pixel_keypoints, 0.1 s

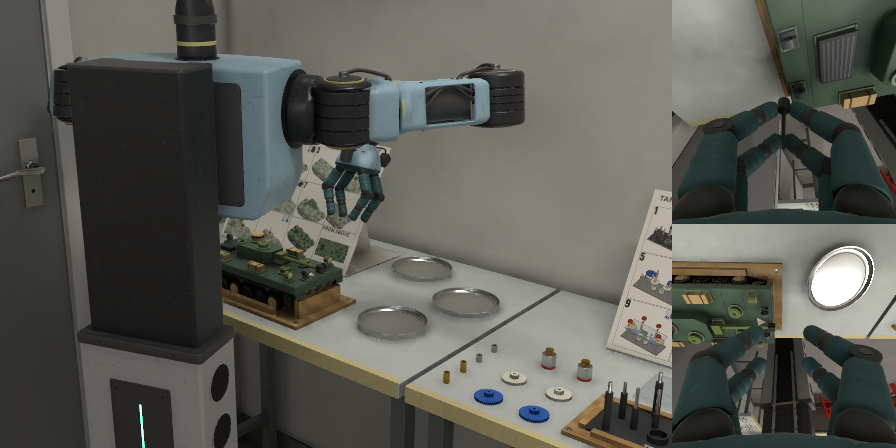R 25 -24 1624, -20 98 5, 77 19 -61, 36, tips 18 -26 131, 19 26 131, -19 27 131, -19 -27 131. L -286 -2 1784, -25 96 14, 55 26 -79, 8, tips 19 12 130, 19 -12 130, -19 -8 129, -19 6 129. Base. Camera 1449, 0 -95 -30

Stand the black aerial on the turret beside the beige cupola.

R524389500501476499522484501t500500500i500500500m500500500r500501499 L400411474388496475384493472t500496498i500506497m500502499r500499500 B500500500
